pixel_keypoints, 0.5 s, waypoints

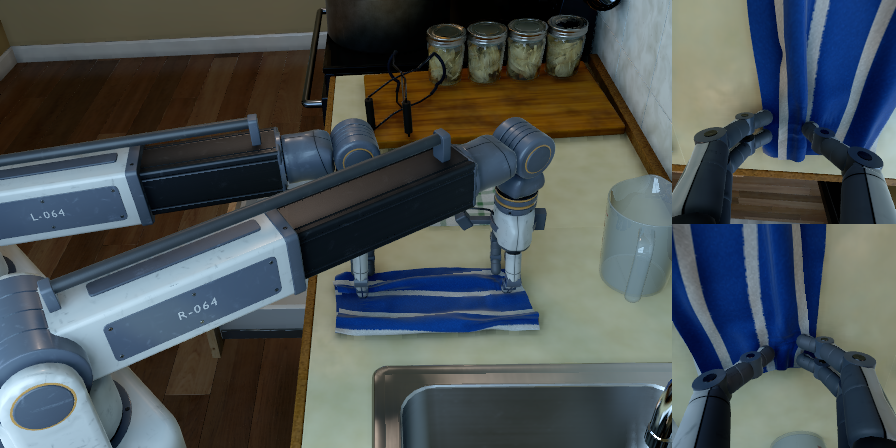R 266 82 1107, 7 76 65, 4 -65 75, 23, tips 0 -19 144, 12 21 146, -12 21 146. L 42 84 1126, 7 77 64, -4 64 -77, 31, tips 0 28 146, 12 -20 147, -12 -20 147. Camera 1693, -7 -79 -61

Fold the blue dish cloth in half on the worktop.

R674492504669594501664563505t500502498i500499498m500498498 L523491502525592505526565499t500492498i500506498m500506498
